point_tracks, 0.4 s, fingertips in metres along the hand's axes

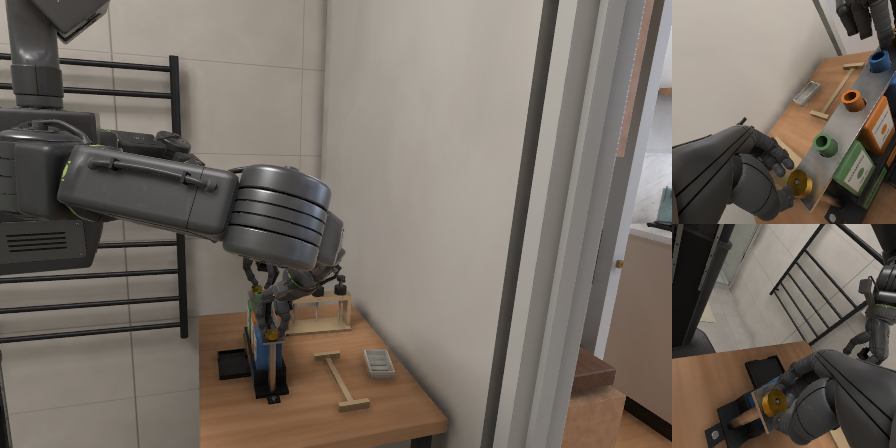R -116 204 813, -4 97 24, -73 -19 65, 11, tips 7 29 103, 21 55 105, 5 49 103, -8 34 51, -18 33 45. L -185 143 1030, -4 97 23, -100 -4 -1, 16, tips 7 -31 101, 20 -59 106, 5 -59 106, -9 -34 55, -18 -33 50. Base. Camera 517, 4 -97 -23
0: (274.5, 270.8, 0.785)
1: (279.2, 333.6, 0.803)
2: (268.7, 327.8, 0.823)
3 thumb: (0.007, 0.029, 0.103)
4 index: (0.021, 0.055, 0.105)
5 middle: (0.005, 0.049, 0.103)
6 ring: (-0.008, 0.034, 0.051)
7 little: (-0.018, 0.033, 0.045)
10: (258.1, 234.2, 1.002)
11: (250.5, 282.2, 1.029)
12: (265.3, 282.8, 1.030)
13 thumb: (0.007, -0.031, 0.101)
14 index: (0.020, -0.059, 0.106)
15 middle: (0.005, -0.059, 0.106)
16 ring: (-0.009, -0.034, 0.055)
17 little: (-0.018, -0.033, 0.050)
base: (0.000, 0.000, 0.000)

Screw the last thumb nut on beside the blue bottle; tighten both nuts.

0: (273.4, 271.0, 0.782)
1: (276.0, 333.0, 0.803)
2: (269.2, 329.3, 0.816)
3 thumb: (0.020, 0.044, 0.098)
4 index: (0.018, 0.045, 0.102)
5 middle: (0.005, 0.045, 0.102)
6 ring: (-0.008, 0.035, 0.048)
7 little: (-0.018, 0.033, 0.044)
10: (256.6, 236.9, 1.000)
11: (250.2, 285.8, 1.022)
12: (262.6, 285.1, 1.031)
13 thumb: (0.013, -0.031, 0.103)
14 index: (0.020, -0.050, 0.105)
15 middle: (0.005, -0.051, 0.104)
16 ring: (-0.009, -0.033, 0.055)
